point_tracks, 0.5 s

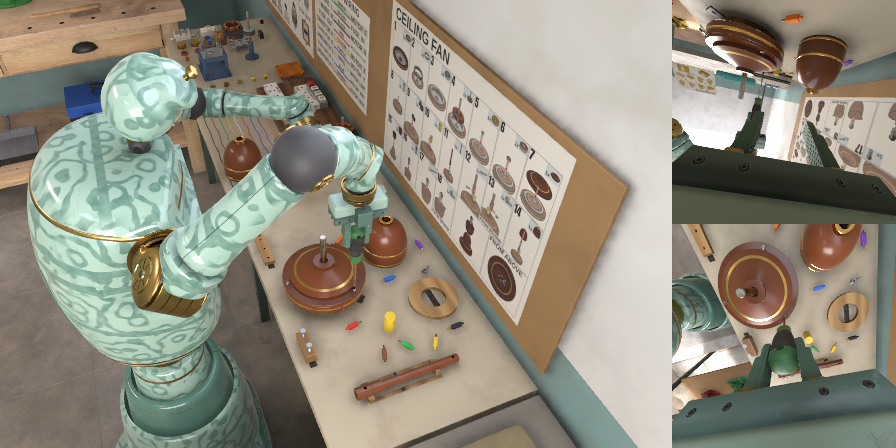R 43 31 1222, -1 71 70, 95 -21 23, 31. L -14 -139 1466, 43 81 -40, 89 -32 32, 55. Base. Camera 1103, -1 -72 -70
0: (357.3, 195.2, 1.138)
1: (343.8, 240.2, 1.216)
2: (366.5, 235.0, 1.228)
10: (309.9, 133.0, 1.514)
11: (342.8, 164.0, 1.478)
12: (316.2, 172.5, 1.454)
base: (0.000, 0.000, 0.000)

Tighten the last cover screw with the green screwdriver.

0: (354.1, 189.9, 1.141)
1: (346.4, 239.2, 1.210)
2: (361.2, 230.4, 1.230)
10: (310.2, 133.1, 1.514)
11: (343.0, 164.1, 1.478)
12: (316.5, 172.7, 1.454)
